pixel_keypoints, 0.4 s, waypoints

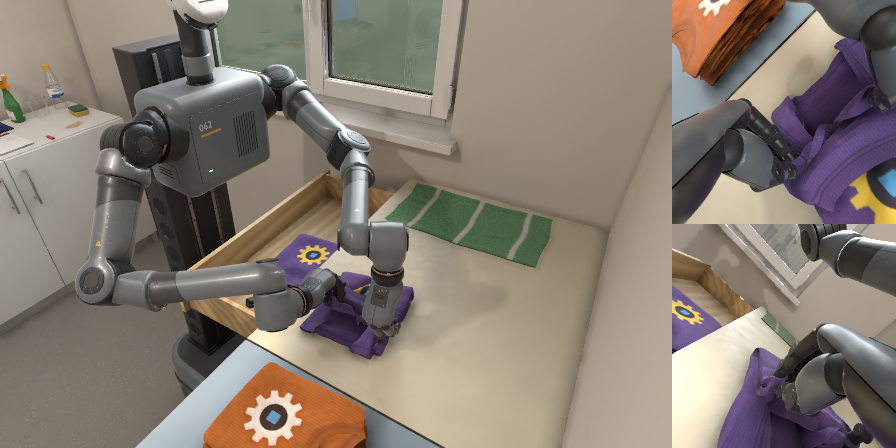R -18 170 1028, 35 51 79, 43 -84 35, 0, tips 16 44 121, 25 58 125, 6 59 126, -13 52 121. L 108 213 965, 34 51 79, 43 -83 35, 0, tips 17 -37 124, 24 -53 125, 6 -54 125, -13 -48 121. Base. Camera 911, -2 -82 -57

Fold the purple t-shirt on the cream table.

R466588495487622498490610497t507529484i498479490m500485493r500500500 L530627494548647496544660497t506459478i498525487m500512493r500500500 B500500500
